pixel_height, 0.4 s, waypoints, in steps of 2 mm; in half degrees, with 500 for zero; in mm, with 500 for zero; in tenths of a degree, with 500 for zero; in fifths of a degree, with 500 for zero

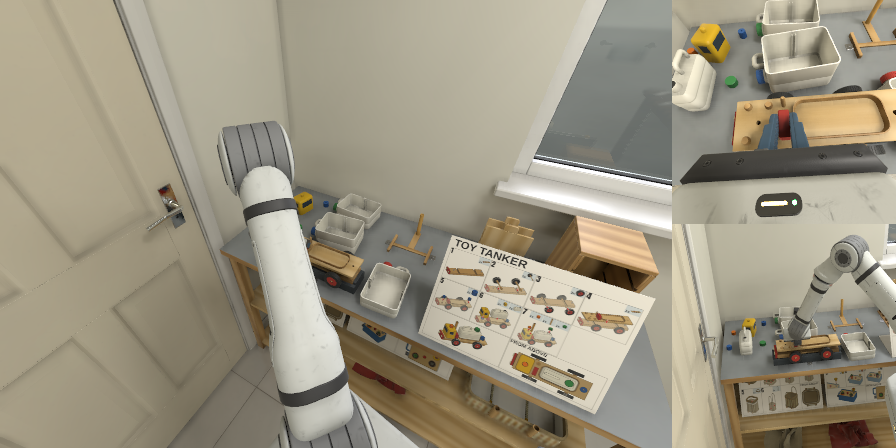R -107 660 711, 35 69 63, 88 -1 -48, 15. Base. Head -51 39. Camera 1534, 0 63 78, 100 0 0

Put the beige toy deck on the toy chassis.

R303243435500500500491 B500500500
